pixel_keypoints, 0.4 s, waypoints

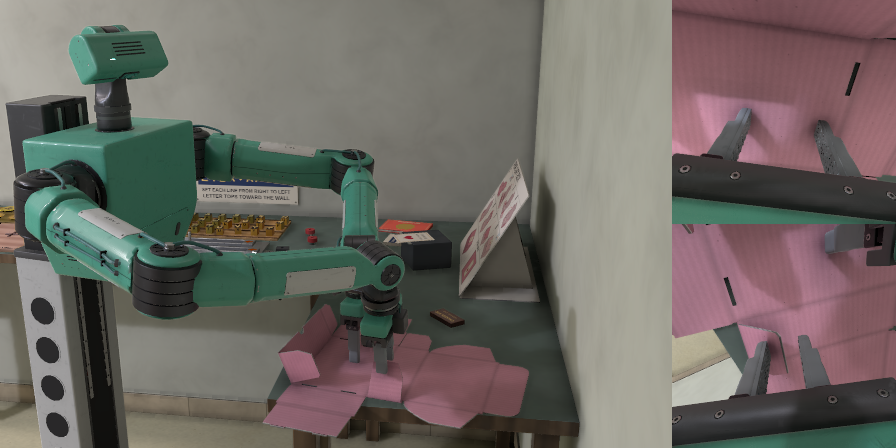R 91 254 1424, 8 88 47, 34 -47 82, 30. L 53 257 1572, 2 96 28, 39 -27 88, 67. Base. Camera 714, -1 -96 -29

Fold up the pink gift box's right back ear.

R546644515548728524554703518 L524612505531682502517704505
